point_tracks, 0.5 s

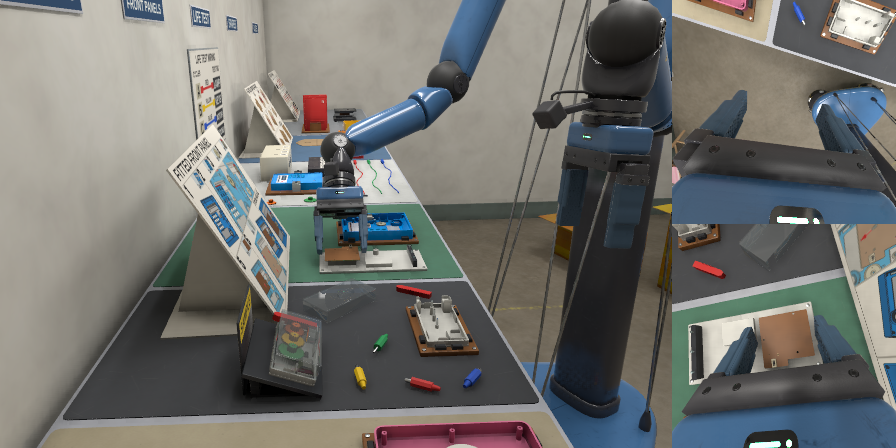R 11 45 1069, 4 92 -38, -100 3 -1, 78. L 314 3 654, -5 97 23, -12 -24 96, 94. Base. Camera 1227, -2 -95 -32
0: (338.5, 191.4, 1.116)
1: (365.0, 244.4, 1.070)
2: (316.4, 246.0, 1.069)
10: (608.1, 126.1, 0.626)
11: (566.1, 214.8, 0.709)
12: (620.4, 237.6, 0.599)
base: (0.000, 0.000, 0.000)

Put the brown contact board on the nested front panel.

0: (338.7, 191.5, 1.116)
1: (362.0, 244.6, 1.070)
2: (319.9, 246.0, 1.069)
10: (608.2, 125.9, 0.626)
11: (566.2, 214.6, 0.709)
12: (620.6, 237.4, 0.599)
